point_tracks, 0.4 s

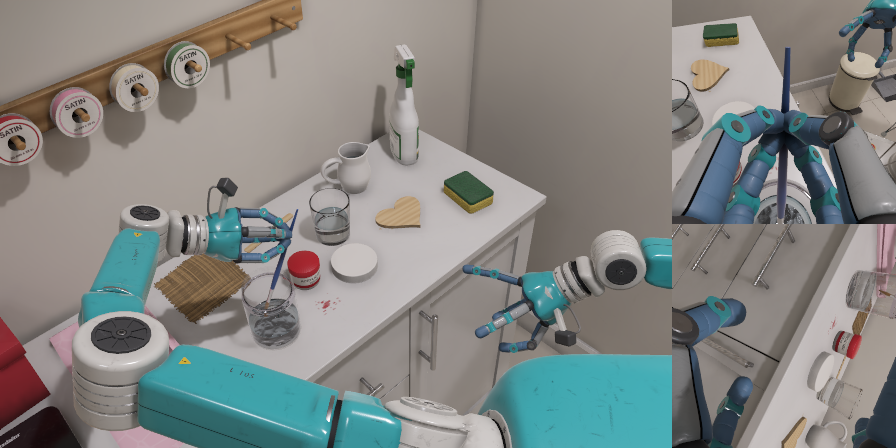R 250 158 1019, -74 49 46, -47 -87 18, 120, tips 0 -41 123, 93 0 111, 0 92 112, -43 0 123. L -84 18 1000, 90 1 44, 44 -15 -89, 1, tips 0 7 123, 7 0 123, 0 -7 124, -9 0 123. Camera 895, -8 -74 -67
0: (558.5, 287.7, 0.964)
1: (513.7, 360.7, 1.006)
2: (469.1, 282.8, 1.031)
3: (0.000, -0.041, 0.123)
4: (0.093, 0.000, 0.111)
5: (0.000, 0.092, 0.112)
6: (-0.043, 0.000, 0.123)
10: (206.6, 234.1, 0.947)
11: (284.2, 233.6, 0.991)
12: (279.4, 235.4, 1.009)
13: (0.000, 0.007, 0.123)
14: (0.007, 0.000, 0.123)
15: (0.000, -0.007, 0.124)
16: (-0.009, 0.000, 0.123)

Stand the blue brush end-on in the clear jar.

0: (558.5, 287.4, 0.963)
1: (513.7, 360.4, 1.005)
2: (469.1, 282.5, 1.031)
4: (0.092, 0.000, 0.111)
6: (-0.044, 0.000, 0.123)
10: (210.2, 254.9, 0.976)
11: (284.8, 255.9, 1.022)
12: (280.1, 257.3, 1.039)
13: (0.000, -0.001, 0.118)
14: (-0.005, 0.000, 0.115)
15: (0.000, 0.009, 0.115)
16: (0.005, 0.000, 0.115)
